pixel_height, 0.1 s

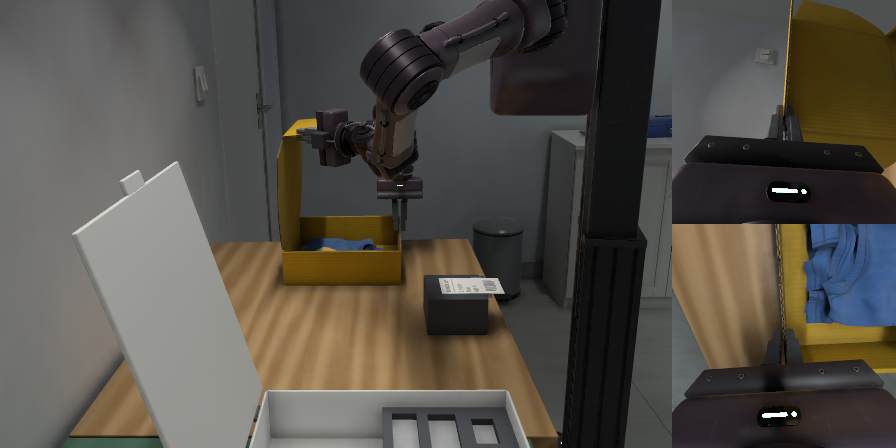R 144 484 1546, -1 100 -7, -100 0 5, 6. L -76 218 1371, -67 3 74, 4 100 0, 3. Base. Camera 554, -1 29 96, 100 3 0

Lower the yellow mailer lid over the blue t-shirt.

R399225071500500500502 L302135332500500509502 B500500500
